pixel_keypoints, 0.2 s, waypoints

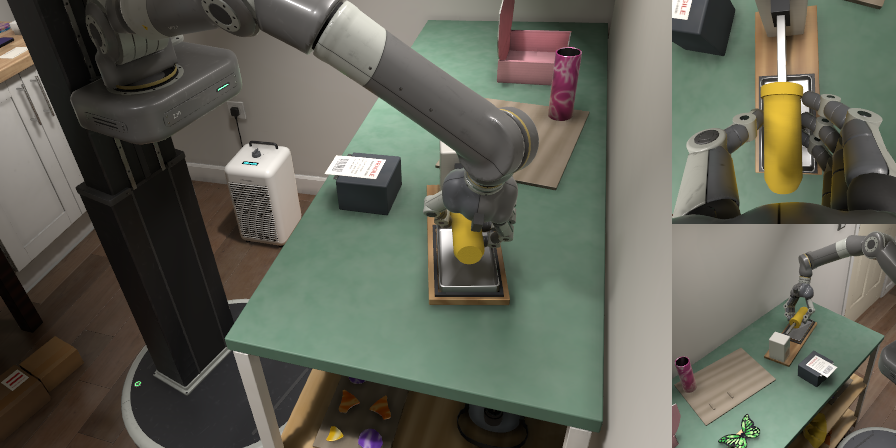R 230 -3 1040, 7 37 93, 99 12 -12, 46, tips 0 -38 176, 30 31 179, 0 32 178, -30 28 179. Base. Camera 750, -10 -79 -60

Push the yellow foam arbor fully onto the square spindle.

R640449505615489503644494505t500506499i500496499m500498499r500497499 B500500500
